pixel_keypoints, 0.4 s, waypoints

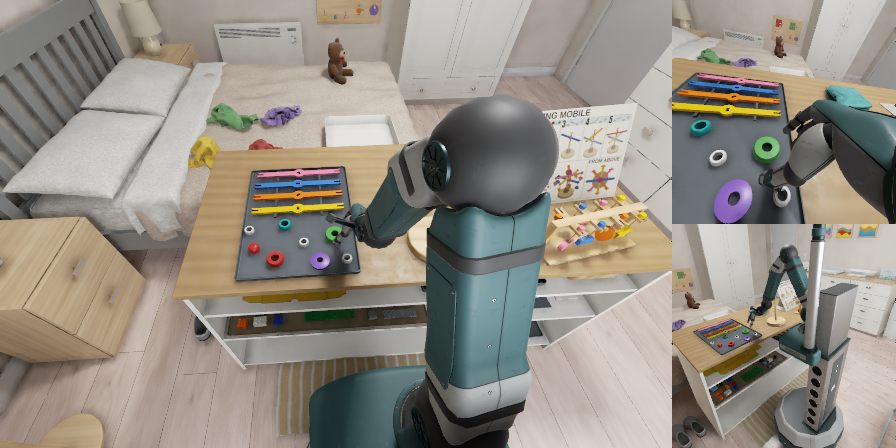R 15 15 826, -46 44 77, 34 -71 62, 47, tips 15 4 124, 15 89 126, 6 43 74. Base. Head -5 50. Camera 1520, 0 -64 -77

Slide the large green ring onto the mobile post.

R537466516505503521515479516t500500500i500500500m500500500 B500500500
